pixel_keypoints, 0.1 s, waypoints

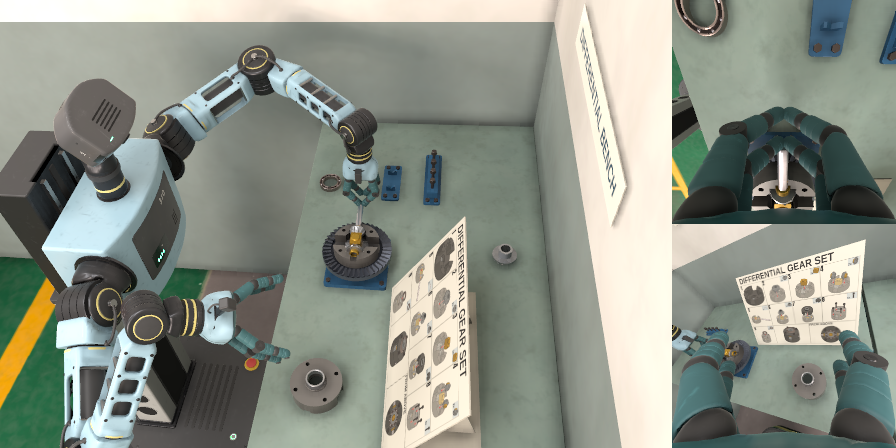R -105 163 1086, 88 8 47, 12 92 -38, 112, tips 19 -66 131, 19 66 131, -19 66 131, -19 -66 131. L 66 -69 1561, 8 66 74, 99 5 -15, 0, tips 19 6 132, 19 -6 132, -19 -6 131, -19 7 131. Base. Camera 1223, -8 -66 -75

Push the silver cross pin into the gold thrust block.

R371638500436585500442695500 L523407498t500495498i500506497m500505498r500495498 B500500500
